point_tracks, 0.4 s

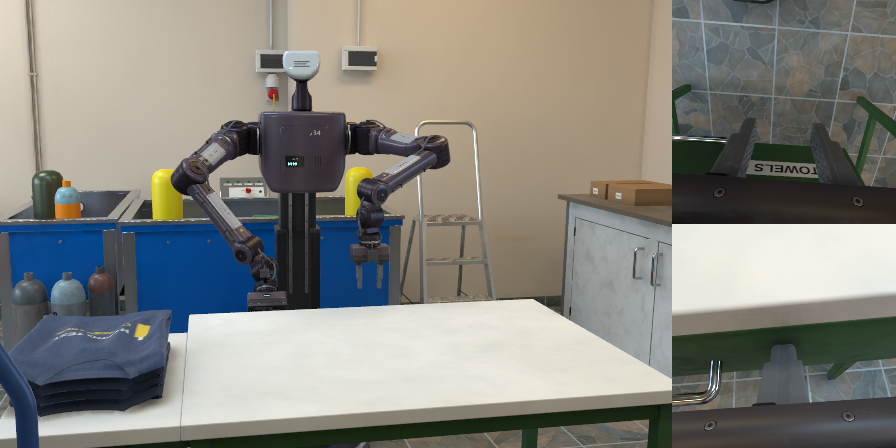R -188 305 1992, 12 81 -57, -99 2 -17, 0. L 101 182 2142, 0 99 16, 99 -2 16, 48. Base. Camera 1349, 0 -99 -16
0: (265.4, 294.5, 2.060)
1: (271.5, 331.6, 1.993)
2: (264.3, 331.9, 1.990)
10: (368.8, 244.3, 2.123)
11: (379.4, 283.0, 2.147)
12: (357.4, 283.8, 2.136)
base: (0.000, 0.000, 0.000)

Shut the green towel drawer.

0: (265.6, 295.0, 2.055)
1: (271.6, 332.1, 1.988)
2: (264.4, 332.4, 1.985)
10: (368.8, 244.3, 2.122)
11: (379.4, 283.0, 2.147)
12: (357.4, 283.9, 2.136)
